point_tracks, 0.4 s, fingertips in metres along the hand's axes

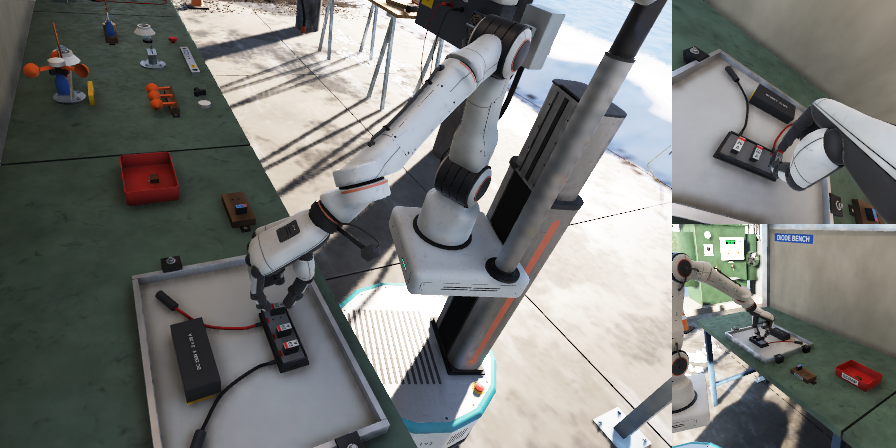R -116 150 831, -15 76 63, -94 8 -33, 10, tips 21 42 176, 23 83 178, 9 64 89, -14 60 79, -31 59 73. Camera 716, 15 -77 -62
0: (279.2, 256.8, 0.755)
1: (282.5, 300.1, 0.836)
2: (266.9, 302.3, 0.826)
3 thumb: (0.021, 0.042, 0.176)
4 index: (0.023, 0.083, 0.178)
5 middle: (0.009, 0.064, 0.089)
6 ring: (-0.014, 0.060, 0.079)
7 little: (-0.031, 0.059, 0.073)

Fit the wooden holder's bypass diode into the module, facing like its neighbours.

0: (279.0, 258.6, 0.760)
1: (279.7, 302.3, 0.838)
2: (269.4, 303.8, 0.832)
3 thumb: (0.029, 0.090, 0.155)
4 index: (0.031, 0.037, 0.153)
5 middle: (0.009, 0.063, 0.089)
6 ring: (-0.015, 0.060, 0.079)
7 little: (-0.030, 0.059, 0.073)
